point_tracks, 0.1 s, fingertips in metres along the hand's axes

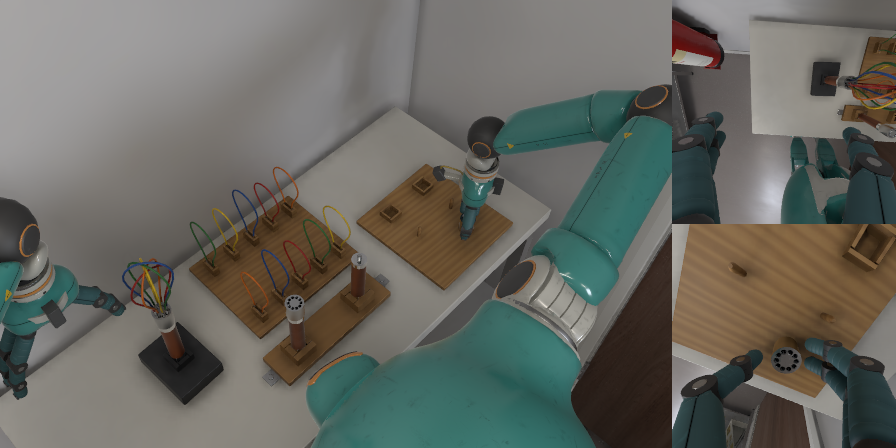R 259 -6 1404, -1 60 80, 26 -77 58, 46, tips 0 -32 145, 12 31 147, -12 30 146. L -337 150 894, -2 60 80, 70 -57 44, 126, tips 0 75 145, 12 -74 147, -12 -74 147. Base. Camera 1155, 0 -60 -80
0: (476.6, 180.1, 1.308)
1: (464.0, 232.8, 1.384)
2: (469.0, 207.0, 1.423)
3 thumb: (0.000, -0.032, 0.145)
4 index: (0.012, 0.031, 0.147)
5 middle: (-0.012, 0.030, 0.146)
10: (35.1, 292.8, 0.798)
11: (114.2, 306.8, 0.926)
12: (13.3, 381.6, 0.862)
13 thumb: (0.000, 0.075, 0.145)
14 index: (0.012, -0.074, 0.147)
15 middle: (-0.012, -0.074, 0.147)
base: (0.000, 0.000, 0.000)

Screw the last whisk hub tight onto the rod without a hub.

0: (476.6, 180.0, 1.308)
1: (464.4, 230.8, 1.387)
2: (468.7, 208.7, 1.420)
3 thumb: (0.000, -0.027, 0.145)
4 index: (0.012, 0.026, 0.147)
5 middle: (-0.012, 0.026, 0.146)
10: (34.9, 293.1, 0.798)
11: (114.0, 307.0, 0.926)
12: (13.1, 381.8, 0.862)
